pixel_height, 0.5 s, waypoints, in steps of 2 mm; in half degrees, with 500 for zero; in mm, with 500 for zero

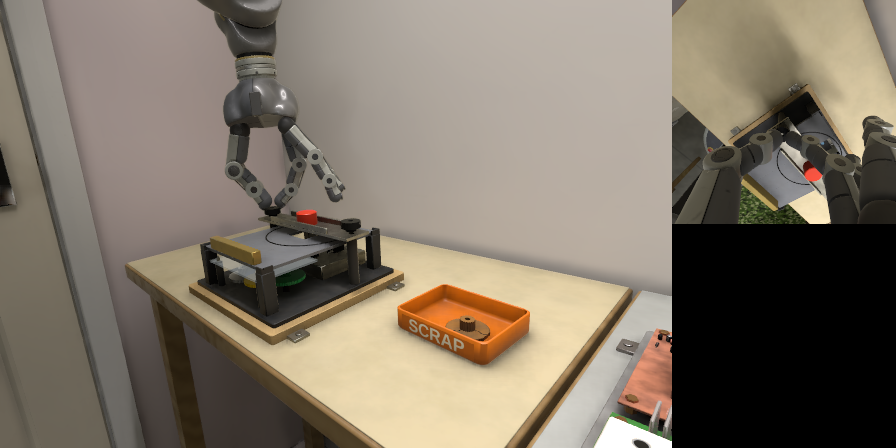R -110 106 624, 2 100 -3, 100 -2 7, 3, tips 0 -14 175, 30 108 170, 0 12 178, -30 99 174. Camera 1028, -2 25 97, 100 7 0

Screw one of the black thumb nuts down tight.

R270195461503625495497t500504499i500500500m500491497r500499501
